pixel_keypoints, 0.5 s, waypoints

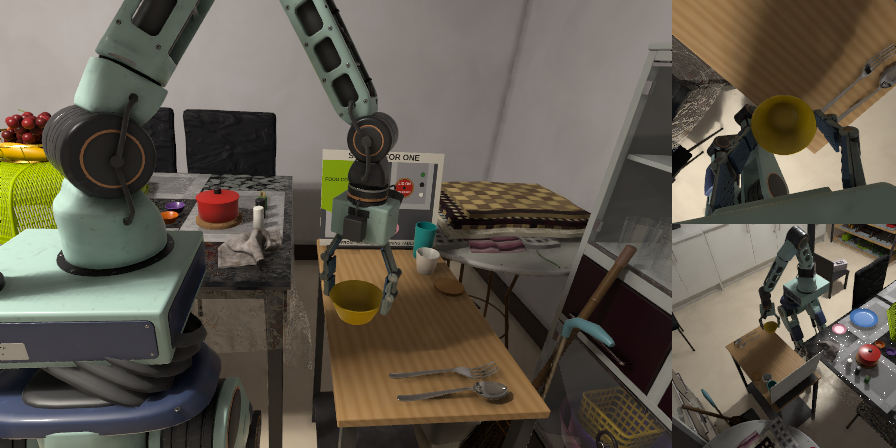R 37 126 682, -7 91 41, 89 24 -38, 97. Base. Camera 1248, 6 -91 -41

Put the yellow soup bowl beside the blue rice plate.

R449452652425528620472540663 B500500500
